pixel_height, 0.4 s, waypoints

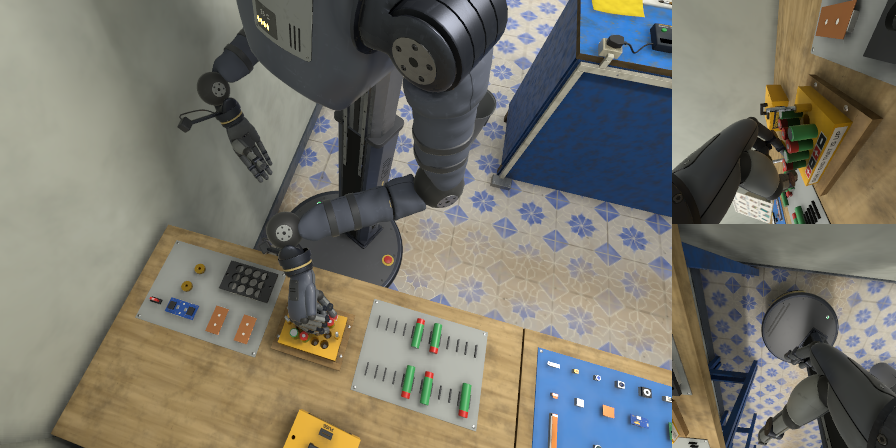R -200 776 526, 61 37 -70, -21 93 31, 96, tips 15 -12 123, 21 106 124, 4 106 125, -13 107 122, -28 104 102. L -24 781 147, 66 70 -28, 37 2 93, 11, tips 15 -28 124, 18 -64 126, 7 -45 63, -10 -43 56, -22 -41 51. Base. Camera 847, -1 90 44, 100 1 0

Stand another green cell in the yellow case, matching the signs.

R260171071 L327319079500500500503t500502500i499496499m499502510r500502507l501503507 B500500500
